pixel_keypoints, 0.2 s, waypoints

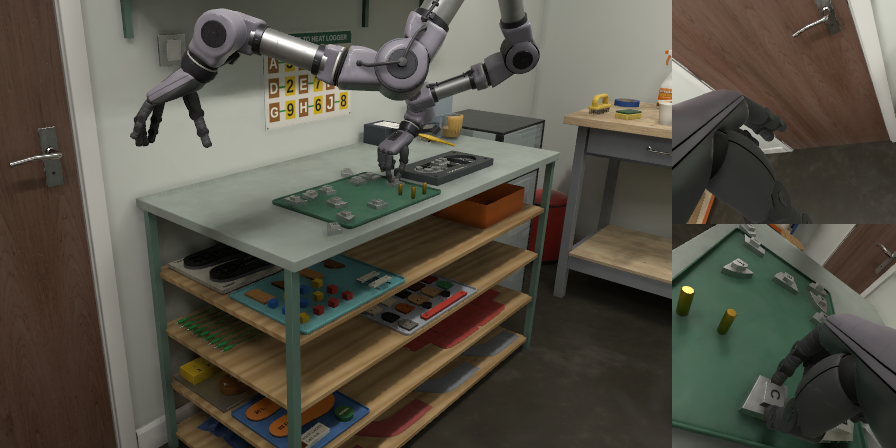R 172 -142 1837, -5 95 30, -81 14 -56, 9, tips 15 29 125, 22 64 126, 5 43 74, -11 40 66, -27 38 59. L -298 -158 1145, -1 94 35, 98 8 -19, 96, tips 15 12 123, 26 -105 124, 5 -106 125, -16 -106 122, -40 -102 103. Base. Camera 1389, 1 -94 -35

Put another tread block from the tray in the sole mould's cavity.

R559370500559429499554430502t500507498i499492497m500500498r500500498l500500500 L336275500t500500500 B500500500
